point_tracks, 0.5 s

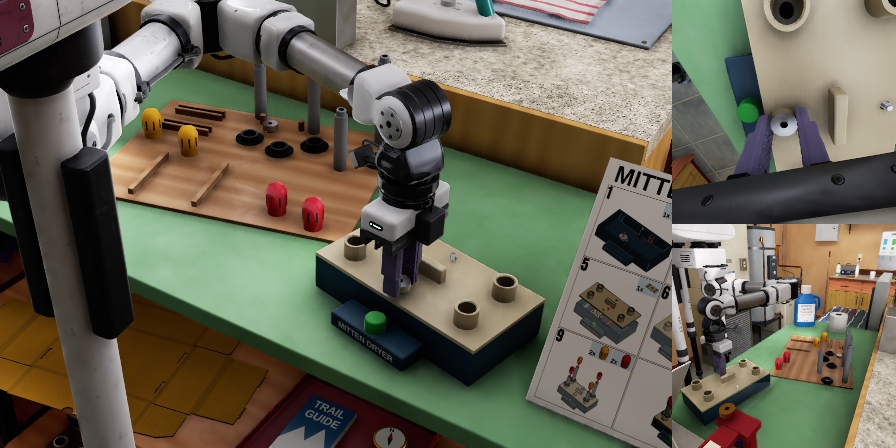R 78 67 1133, -2 83 56, 64 -42 64, 25. Base. Camera 768, 2 -83 -56
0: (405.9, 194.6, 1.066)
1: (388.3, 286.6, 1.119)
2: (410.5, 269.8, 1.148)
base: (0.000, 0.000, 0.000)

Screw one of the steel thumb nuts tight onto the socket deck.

0: (405.9, 194.5, 1.066)
1: (385.1, 289.0, 1.115)
2: (413.6, 267.4, 1.151)
